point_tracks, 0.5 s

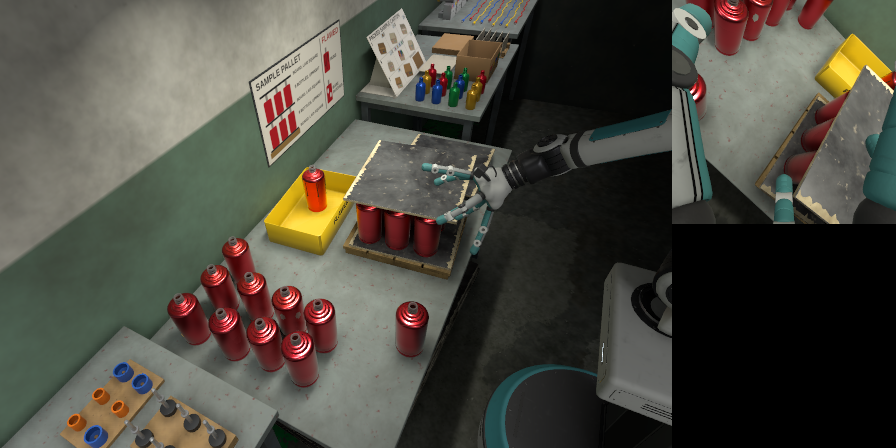R 263 -39 975, -78 42 47, 34 -34 88, 158, tips 0 -87 147, 113 -37 129, 51 71 147, -51 70 147, -112 -37 129. Base. Camera 1040, -8 -72 -69
0: (493.8, 183.2, 0.919)
1: (441.2, 218.9, 0.897)
2: (449.0, 195.9, 1.053)
3: (0.000, -0.087, 0.147)
4: (0.113, -0.037, 0.129)
5: (0.051, 0.071, 0.147)
6: (-0.051, 0.070, 0.147)
7: (-0.112, -0.037, 0.129)
base: (0.000, 0.000, 0.000)

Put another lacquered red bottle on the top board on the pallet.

0: (492.8, 183.6, 0.919)
1: (440.2, 219.3, 0.897)
2: (448.2, 196.2, 1.053)
5: (0.051, 0.070, 0.147)
7: (-0.113, -0.036, 0.130)
base: (0.107, 0.084, 0.002)
